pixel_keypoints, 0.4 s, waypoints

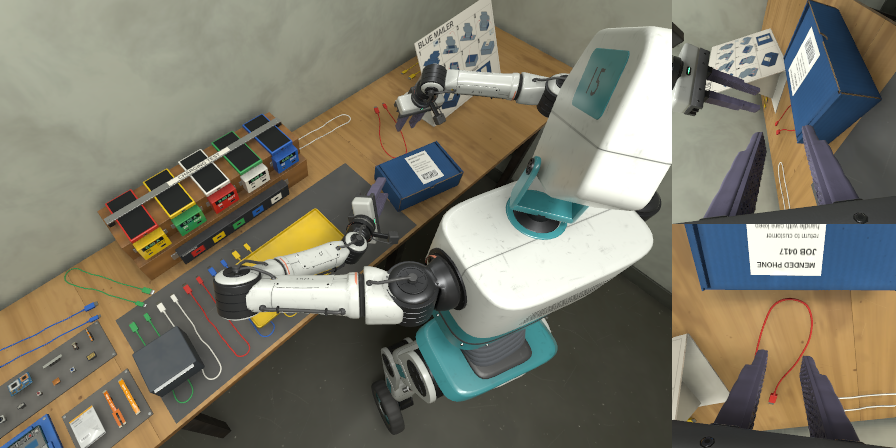R 222 -316 1260, -10 20 97, -95 27 -16, 36. L 130 -99 1112, 36 -60 72, 19 80 57, 40. Base. Camera 1049, -1 -52 -85

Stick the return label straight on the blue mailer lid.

R613309457609342459590349456 L532483500 B500500500
